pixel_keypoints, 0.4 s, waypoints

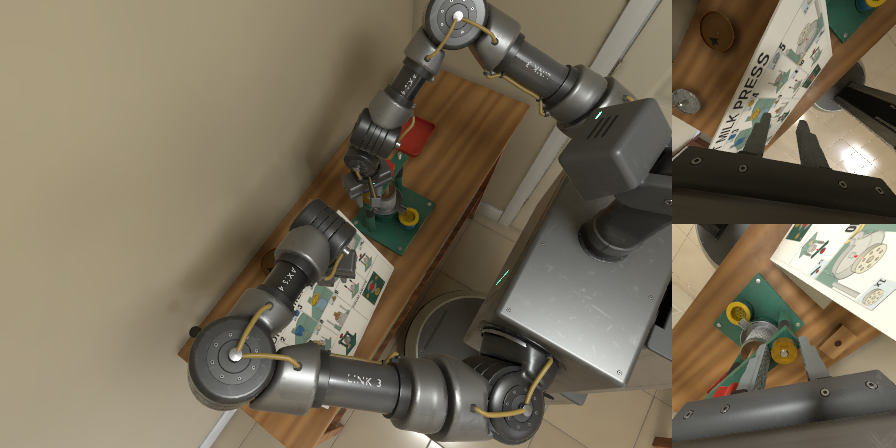R 84 -67 1051, 11 41 91, -90 43 -8, 40. L -5 115 899, 11 40 91, 99 7 -15, 35. Base. Camera 1993, -11 -41 -91

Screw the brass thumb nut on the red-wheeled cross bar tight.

R529423500538451501525468498 L489550500509578499484574500 B500500500
